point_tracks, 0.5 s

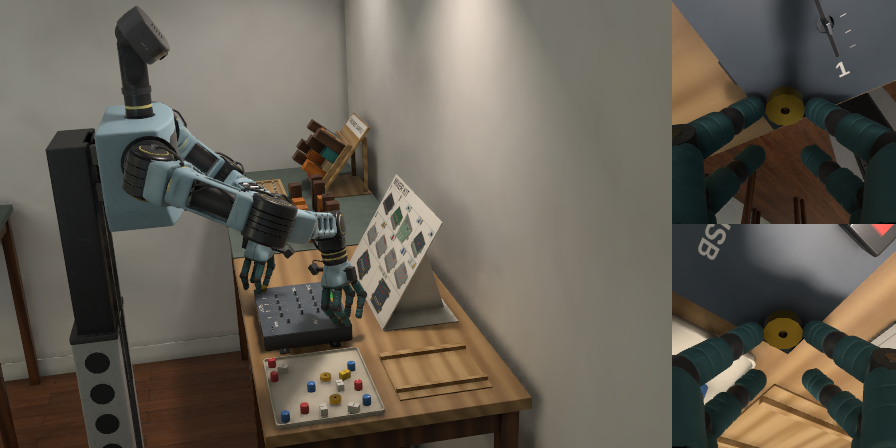R 25 216 1865, 19 96 21, 67 -28 69, 24, tips 18 -20 131, 19 20 131, -19 21 131, -19 -20 131. L -208 155 2065, -15 91 39, -32 33 -89, 25, tips 18 21 131, 19 -20 131, -19 -21 131, -19 20 131. Base. Camera 902, -4 -94 -34
0: (335.8, 266.4, 1.841)
1: (339.5, 318.0, 1.850)
2: (351.8, 311.3, 1.880)
3: (0.018, -0.020, 0.131)
4: (0.019, 0.020, 0.131)
5: (-0.019, 0.021, 0.131)
6: (-0.019, -0.020, 0.131)
10: (260.3, 241.1, 2.018)
11: (251.7, 285.9, 2.045)
12: (258.7, 279.2, 2.085)
13: (0.018, 0.021, 0.131)
14: (0.019, -0.020, 0.131)
15: (-0.019, -0.021, 0.131)
16: (-0.019, 0.020, 0.131)
base: (0.000, 0.000, 0.000)

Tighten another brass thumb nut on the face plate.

0: (335.7, 267.0, 1.839)
1: (344.0, 316.8, 1.857)
2: (349.3, 312.1, 1.879)
3: (0.018, -0.015, 0.130)
4: (0.019, 0.012, 0.130)
5: (-0.019, 0.013, 0.130)
6: (-0.019, -0.013, 0.130)
10: (260.4, 241.5, 2.021)
11: (253.8, 285.9, 2.049)
12: (255.5, 281.7, 2.074)
13: (0.018, 0.016, 0.130)
14: (0.019, -0.012, 0.129)
15: (-0.019, -0.014, 0.130)
16: (-0.019, 0.012, 0.130)
